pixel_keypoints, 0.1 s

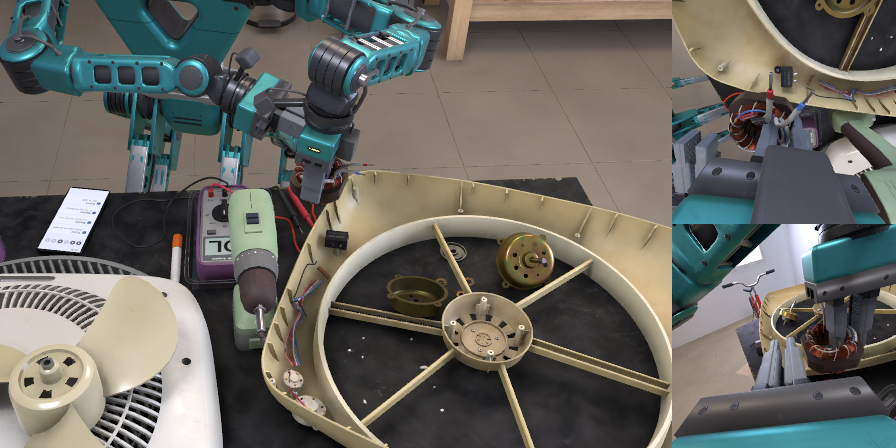R -24 -140 1186, 90 43 -7, -36 65 -67, 9. L -32 -53 1132, -16 70 70, -30 64 -71, 20. Camera 869, 4 -73 -68

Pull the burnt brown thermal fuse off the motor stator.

R405317481482350478474370475 L490345499475448505480436493
